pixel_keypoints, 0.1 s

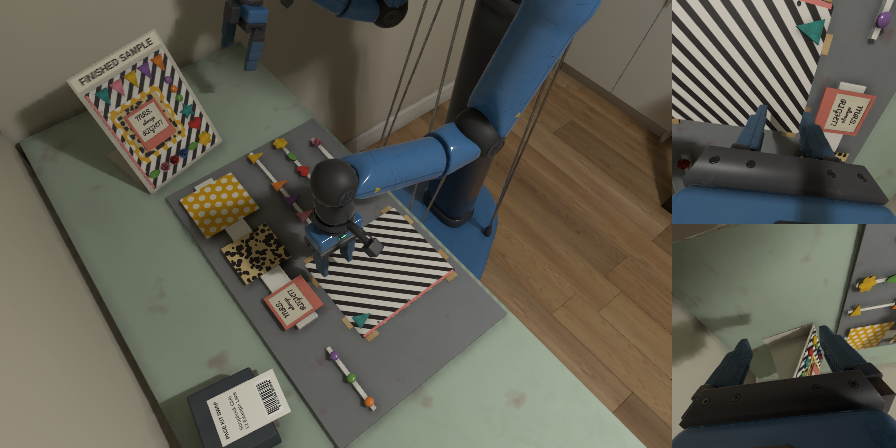R -222 -391 1125, -30 68 67, 59 68 -43, 94. L -3 70 940, 0 60 80, -80 48 -36, 47. Base. Camera 1692, 0 -54 -84

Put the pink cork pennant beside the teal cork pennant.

R412167500 L486467527473535527501510525 B500500500
